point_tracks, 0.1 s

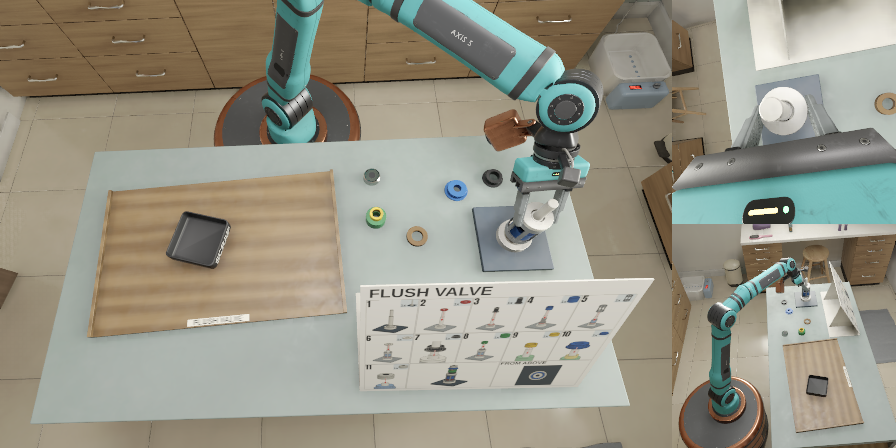R 385 -13 725, 7 82 58, -100 8 0, 57. Base. Camera 1688, -3 -37 -93
0: (551.3, 159.6, 0.656)
1: (554.9, 214.7, 0.725)
2: (515.1, 218.0, 0.726)
base: (0.000, 0.000, 0.000)

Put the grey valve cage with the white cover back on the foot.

0: (546.4, 165.5, 0.673)
1: (547.0, 218.9, 0.742)
2: (513.8, 221.6, 0.742)
